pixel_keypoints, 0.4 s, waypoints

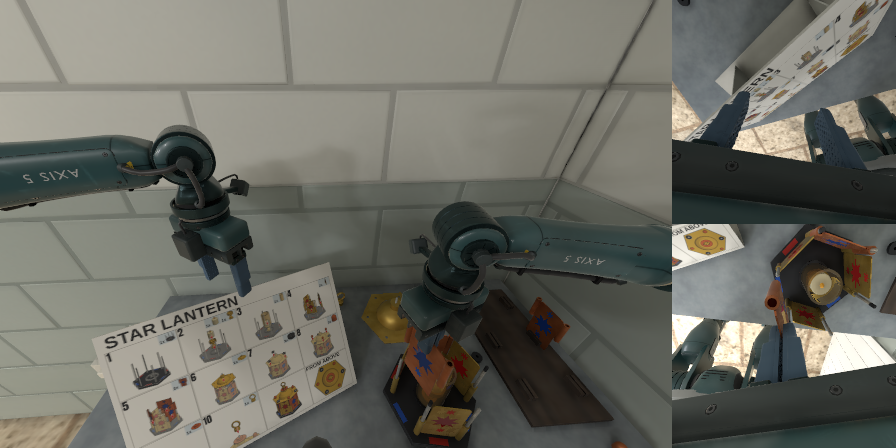R 147 190 371, 0 85 53, 91 -22 35, 1. L -183 93 392, -1 85 53, 89 25 -39, 68. Base. Camera 620, 0 -85 -53

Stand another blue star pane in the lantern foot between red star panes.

R600632580580703569587697564 B500500500
